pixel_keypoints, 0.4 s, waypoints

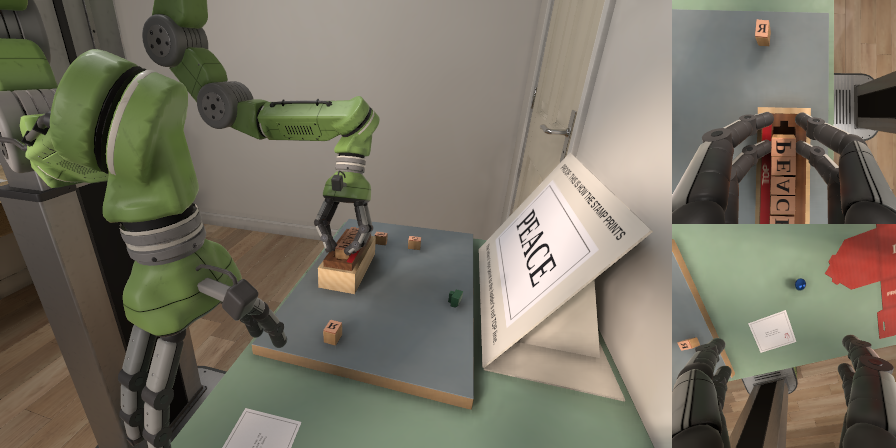R -120 153 369, 11 90 42, -55 41 -73, 126, tips 18 -74 147, 18 74 147, -18 74 147, -18 -74 147. L 11 45 751, -11 99 6, -95 -12 30, 23, tips 19 20 147, 18 -19 146, -18 -21 147, -18 21 147. Base. Camera 1212, -1 -91 -40

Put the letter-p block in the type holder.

R345577500t500500500i500500500r500500500 L511443499489528504521535494t500513500i500488500m500494497r500506497 B500500500
